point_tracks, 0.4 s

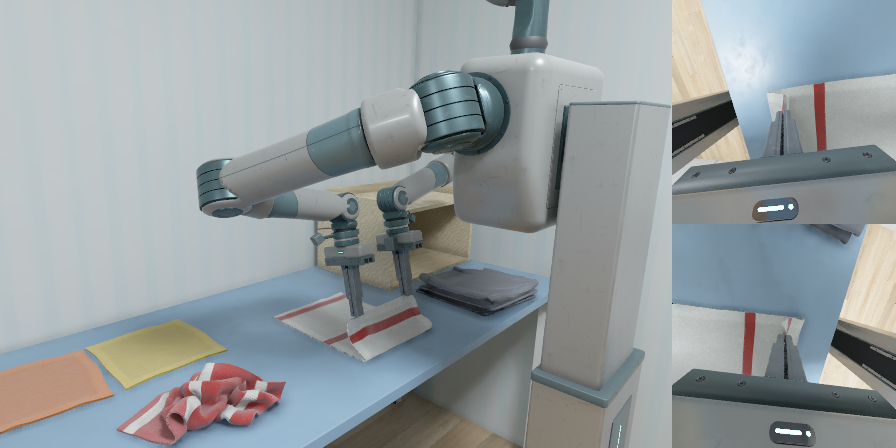R 196 187 1306, 16 99 5, 69 -7 -72, 3. L 52 215 1164, 15 99 4, -68 7 73, 2. Base. Camera 563, 1 -98 -22
0: (399.0, 247.7, 1.300)
1: (402.2, 290.0, 1.314)
2: (408.7, 290.3, 1.298)
10: (348.8, 262.2, 1.159)
11: (352.7, 309.6, 1.172)
12: (359.0, 310.2, 1.156)
base: (0.000, 0.000, 0.000)

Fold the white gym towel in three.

0: (381.3, 258.8, 1.352)
1: (389.7, 299.8, 1.352)
2: (395.5, 298.9, 1.336)
10: (331.0, 274.1, 1.211)
11: (340.5, 320.0, 1.209)
12: (345.9, 319.3, 1.194)
